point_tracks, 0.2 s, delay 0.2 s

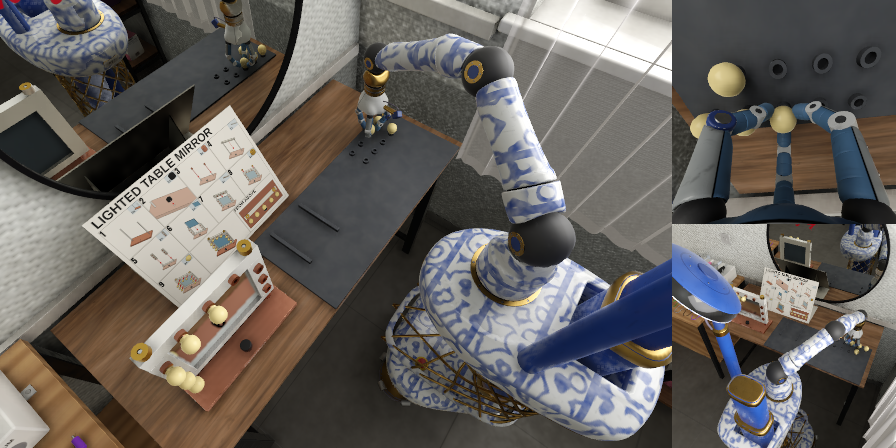R 108 -302 1183, 0 51 86, -96 24 -14, 25, tips 0 -21 146, 17 10 146, -18 11 146. Base. Camera 905, 0 -51 -86
0: (372.6, 97.4, 1.080)
1: (375.9, 126.2, 1.187)
2: (362.4, 129.0, 1.180)
3: (0.000, -0.021, 0.146)
4: (0.017, 0.010, 0.146)
5: (-0.018, 0.011, 0.146)
base: (0.000, 0.000, 0.000)

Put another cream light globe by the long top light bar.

0: (372.6, 96.5, 1.077)
1: (373.7, 125.9, 1.183)
2: (364.7, 127.8, 1.178)
3: (0.000, -0.011, 0.142)
4: (0.004, 0.002, 0.139)
5: (-0.005, 0.004, 0.139)
